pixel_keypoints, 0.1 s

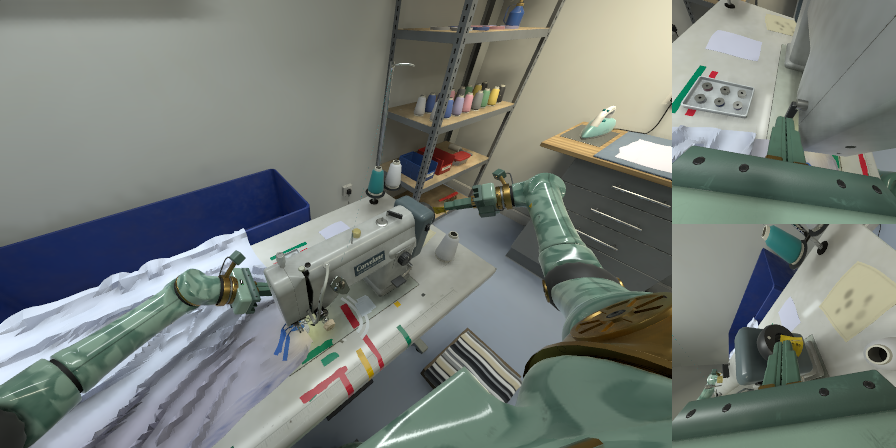R 342 -54 705, -77 12 62, 62 32 71, 0. L -159 176 632, 72 17 68, 51 53 -67, 0. Base. Head -28 42. Camera 673, 0 -74 -67

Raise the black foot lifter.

R662466485613478493616482493 L399595522445599515442588523 B500500500
